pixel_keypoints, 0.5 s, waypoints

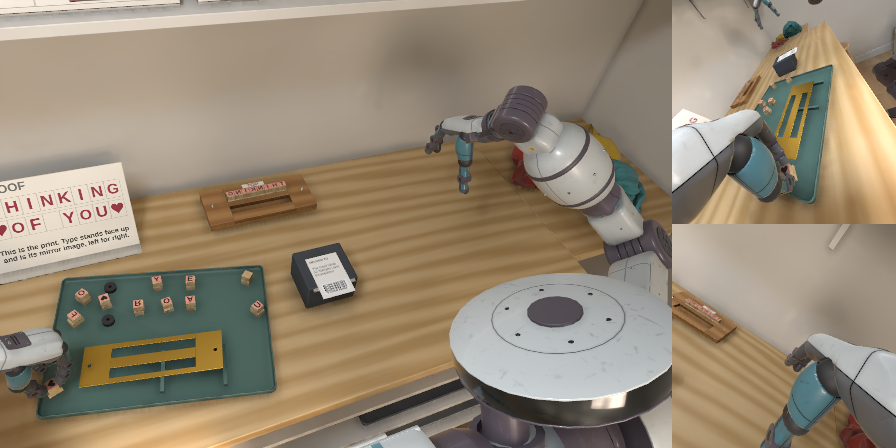R 260 -134 1241, -12 68 72, -39 -70 60, 119, tips 21 -14 152, 30 130 154, 6 130 155. L -517 286 968, -12 68 72, -64 50 -58, 4, tips 21 -39 153, 24 -73 155, 9 -54 83. Base. Camera 1018, 12 -68 -72

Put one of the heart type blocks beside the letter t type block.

R625350500 L247609544257668543264658540t502485495i503514495m500499496 B500500500
